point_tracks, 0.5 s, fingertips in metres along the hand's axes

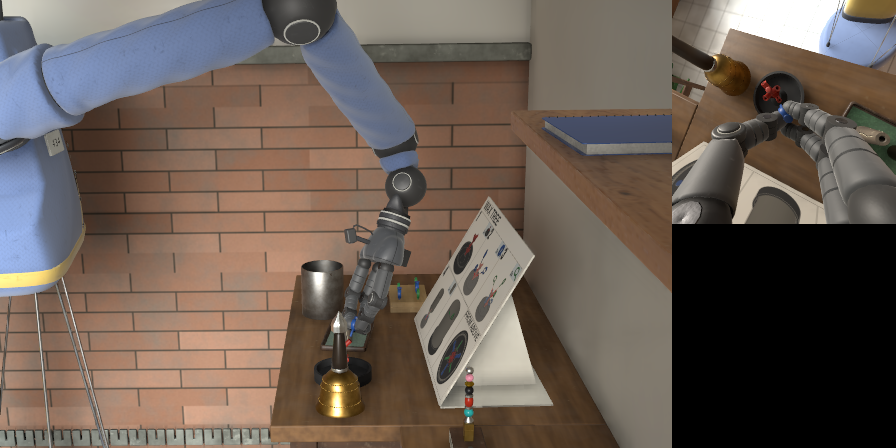R 45 178 1805, -32 94 -10, -32 -1 95, 0, tips 0 -6 175, 15 7 177, -15 6 177. Base. Camera 721, -1 -97 -25
0: (380.4, 258.3, 1.817)
1: (361.5, 321.0, 1.795)
2: (357.7, 319.8, 1.814)
3 thumb: (0.000, -0.006, 0.175)
4 index: (0.015, 0.007, 0.177)
5 middle: (-0.015, 0.006, 0.177)
base: (0.000, 0.000, 0.000)

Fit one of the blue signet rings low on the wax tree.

0: (377.7, 274.7, 1.815)
1: (358.5, 337.5, 1.792)
2: (354.7, 336.3, 1.811)
3 thumb: (0.000, -0.001, 0.173)
4 index: (0.015, 0.003, 0.176)
5 middle: (-0.015, 0.003, 0.176)
